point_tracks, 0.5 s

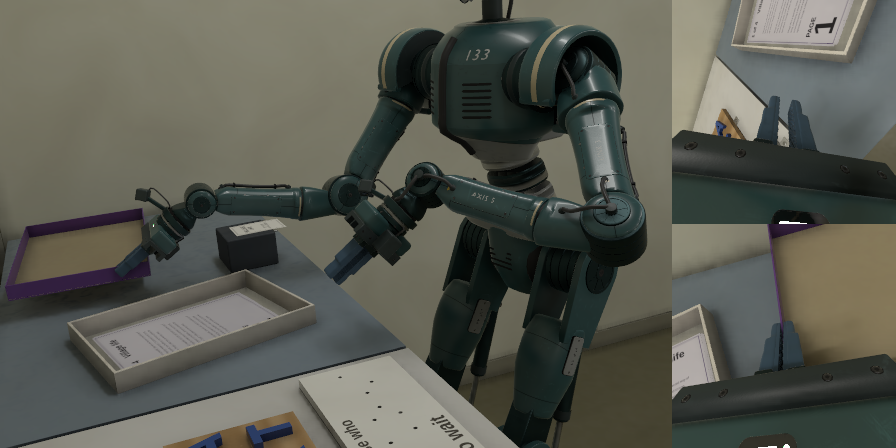R -429 90 1546, -75 66 1, -26 -32 91, 2. L 1 81 1269, -72 69 9, 57 52 64, 13. Base. Camera 1385, -9 -95 -29
0: (166.3, 228.5, 1.544)
1: (121.5, 269.9, 1.536)
2: (121.4, 265.9, 1.556)
10: (388.1, 221.8, 1.259)
11: (341.0, 276.7, 1.280)
12: (329.6, 267.3, 1.259)
base: (0.000, 0.000, 0.000)

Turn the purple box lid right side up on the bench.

0: (186.5, 200.7, 1.543)
1: (144.3, 235.1, 1.576)
2: (145.6, 229.1, 1.592)
10: (388.3, 221.9, 1.259)
11: (341.2, 276.9, 1.280)
12: (329.8, 267.5, 1.259)
